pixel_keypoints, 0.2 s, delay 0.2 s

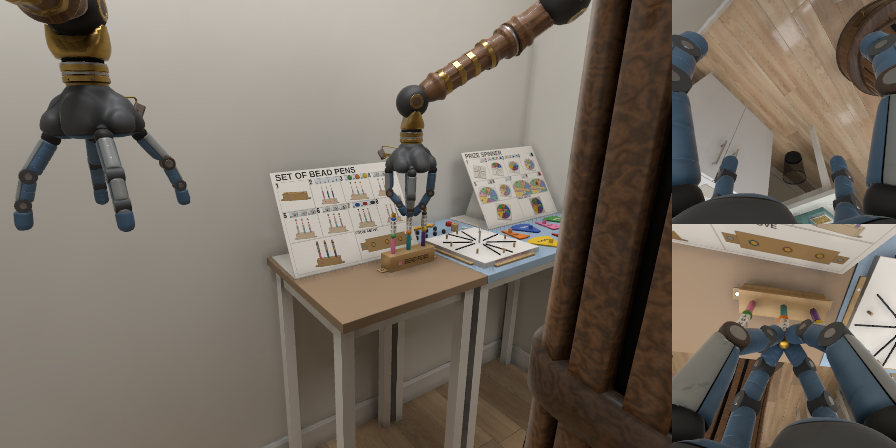R 203 -40 1048, 3 96 28, 99 0 -12, 8, tips 0 -14 179, 15 0 179, 0 14 179, -14 -1 179. L -355 -28 604, 3 96 28, 79 -19 59, 195, tips 0 110 179, 110 0 179, 0 -110 179, -110 0 179. Base. Camera 1225, -2 -96 -28

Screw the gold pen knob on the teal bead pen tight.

R573412501568476502575477498t500504498i495500497m500495497r506500497 L261356500 B500500500
